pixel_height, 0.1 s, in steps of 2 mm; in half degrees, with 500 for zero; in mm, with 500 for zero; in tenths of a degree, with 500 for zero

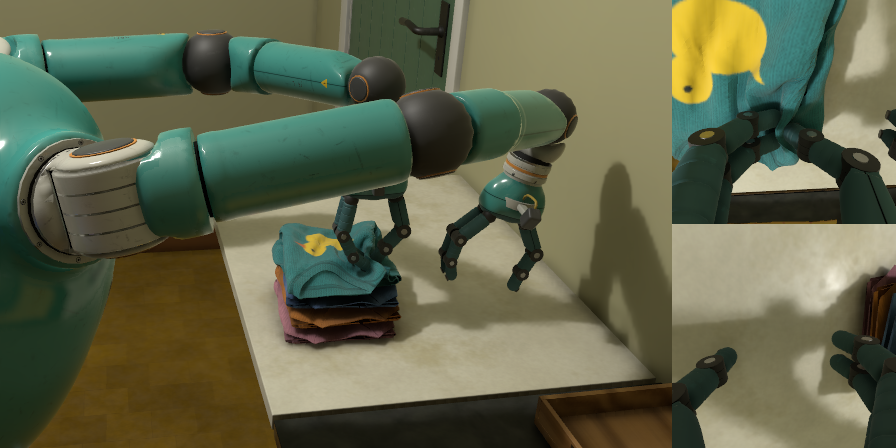R 238 573 1124, -25 97 -6, -95 -26 -16, 83, tips 0 -51 145, 12 49 147, -12 49 147. L 79 546 1101, 4 100 -6, 99 -3 14, 0, tips 0 8 143, 12 -10 145, -12 -9 145. Base. Camera 1418, 2 41 91, 100 -6 0

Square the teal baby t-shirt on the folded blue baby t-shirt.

R480272422501501500501i500500500m500500500 L367251440502499492499t500480489i500517492m500518492 B500500500
